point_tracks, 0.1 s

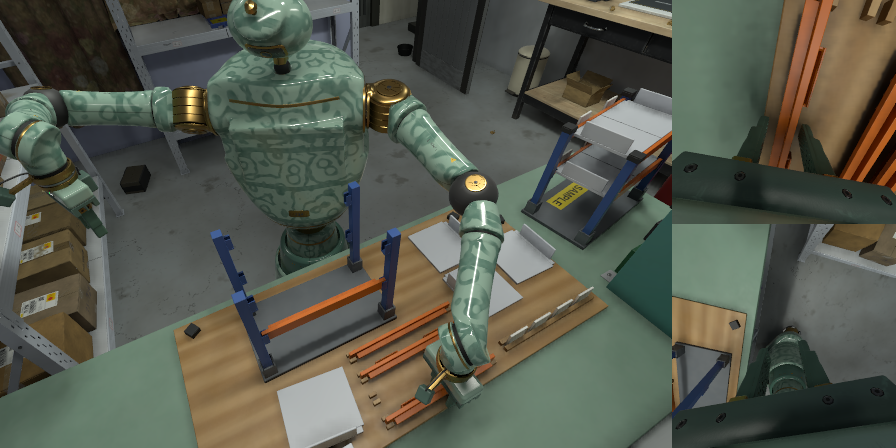R -505 5 754, 5 70 71, -81 -39 44, 36. L 222 345 748, 5 70 71, -44 -62 65, 39. Base. Camera 813, -5 -70 -71
0: (59.2, 180.4, 0.669)
1: (100.3, 230.8, 0.742)
2: (86.4, 220.1, 0.767)
10: (452.9, 365.0, 0.663)
11: (433.6, 376.7, 0.767)
12: (451.8, 403.0, 0.729)
base: (0.000, 0.000, 0.000)

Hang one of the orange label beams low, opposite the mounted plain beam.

0: (59.3, 180.3, 0.669)
1: (100.4, 230.7, 0.742)
2: (86.5, 220.0, 0.767)
10: (452.9, 364.6, 0.663)
11: (439.4, 384.7, 0.754)
12: (445.6, 393.7, 0.741)
